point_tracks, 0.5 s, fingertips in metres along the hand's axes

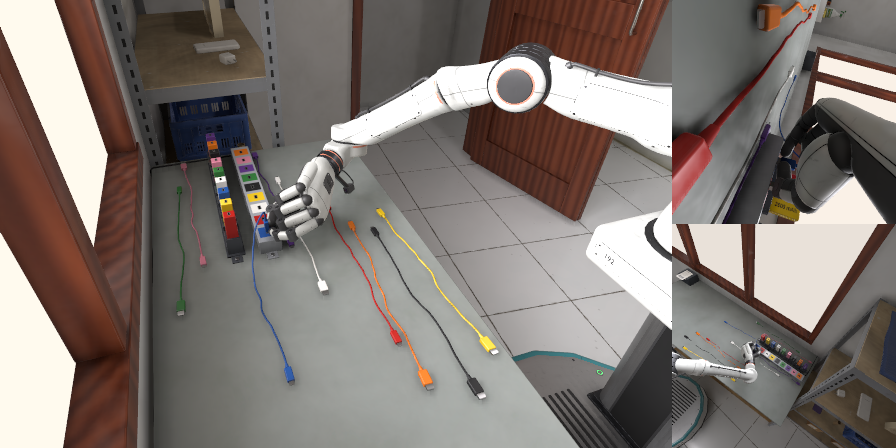R -150 11 991, -88 48 4, 27 55 -79, 1, tips 21 49 155, 26 81 159, 9 64 89, -14 61 79, -31 60 72. Base. Camera 651, 0 -80 -61
0: (314.6, 201.7, 0.986)
1: (265.9, 225.3, 0.999)
2: (267.3, 230.8, 0.982)
3 thumb: (0.021, 0.049, 0.155)
4 index: (0.026, 0.081, 0.159)
5 middle: (0.009, 0.064, 0.089)
6 ring: (-0.014, 0.061, 0.079)
7 little: (-0.031, 0.060, 0.072)
base: (0.000, 0.000, 0.000)

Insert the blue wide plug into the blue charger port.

0: (314.6, 197.4, 0.974)
1: (265.1, 219.7, 0.992)
2: (266.3, 226.2, 0.972)
3 thumb: (0.023, 0.048, 0.155)
4 index: (0.025, 0.086, 0.157)
5 middle: (0.009, 0.062, 0.098)
6 ring: (-0.014, 0.059, 0.085)
7 little: (-0.031, 0.058, 0.077)
